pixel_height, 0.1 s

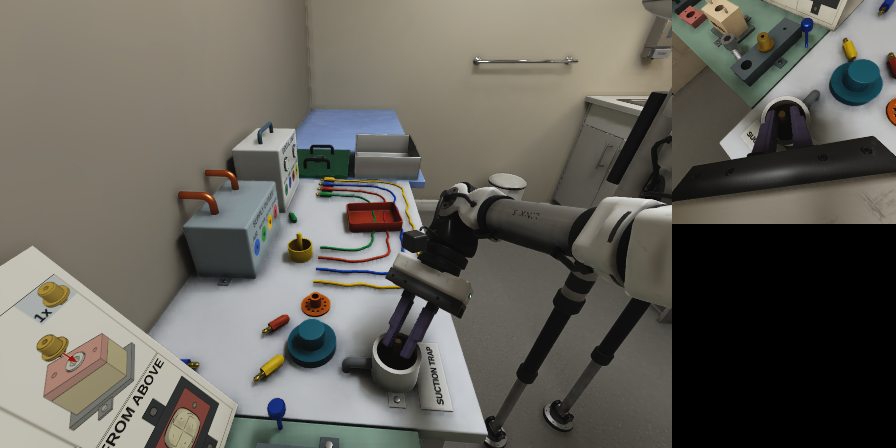R 87 376 284, -49 69 -54, -75 0 67, 19. Camera 438, -1 52 85, 100 1 0

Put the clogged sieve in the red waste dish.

R398342063500500500489
